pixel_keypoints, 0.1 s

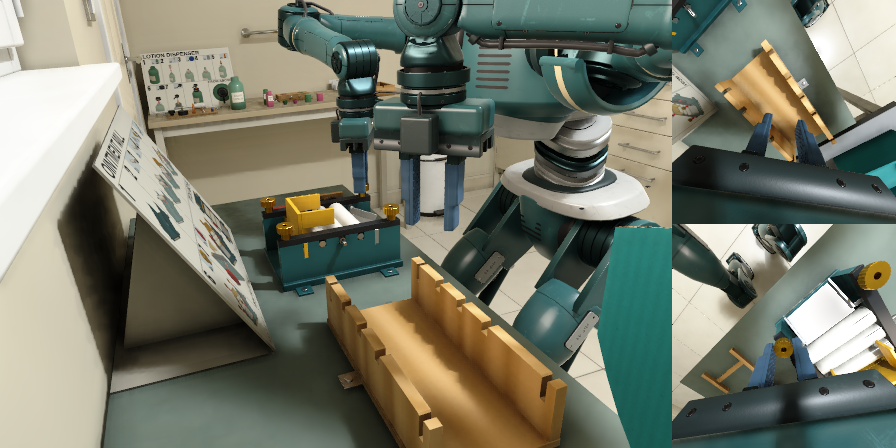R 44 -73 891, 7 92 38, -18 39 -90, 24. L 103 -10 539, 6 92 38, 85 15 -50, 33. Base. Camera 384, -6 -92 -38

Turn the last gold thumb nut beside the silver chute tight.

R520335497527433483521438511 L595316500 B500500500
